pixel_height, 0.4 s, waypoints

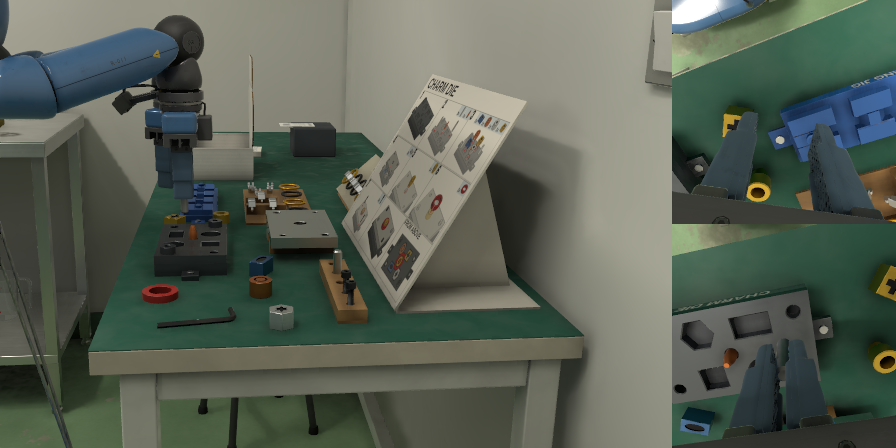R -228 268 1184, 1 100 0, -13 0 99, 10. L -272 283 1337, 1 100 1, 40 -1 92, 41. Base. Camera 361, 1 26 97, 100 -2 0

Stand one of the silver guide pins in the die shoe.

R172198074500501501490 L175177077500498500500 B500500500
